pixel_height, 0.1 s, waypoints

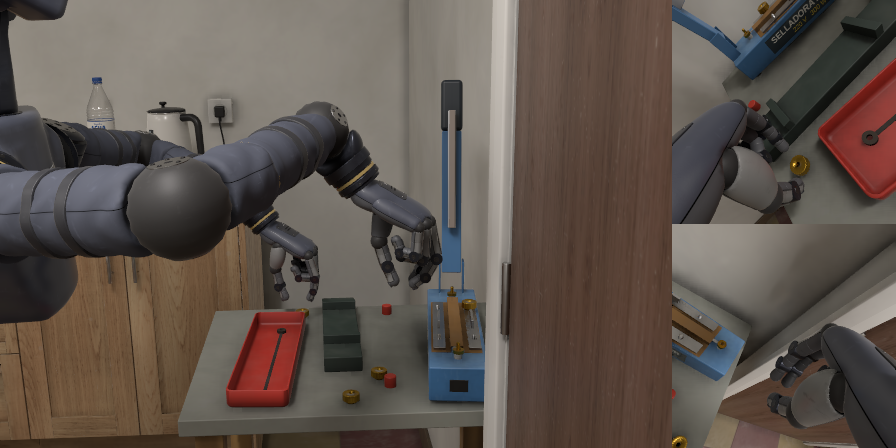R 81 323 1005, 0 100 0, 99 0 -10, 11, tips 15 34 125, 23 59 125, 7 60 126, -10 40 66, -21 39 60. L -83 479 1399, 3 100 -1, -97 3 22, 19, tips 15 -23 125, 15 -71 125, 6 -43 74, -10 -40 66, -21 -39 59. Base. Camera 525, -1 24 97, 100 2 0

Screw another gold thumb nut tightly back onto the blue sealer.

R403275202500500500499t500500500i500499500m500500500r500500499l500500500 L297293046500516500500t500500500i500500499m500500499r500500500l500500500 B500500500
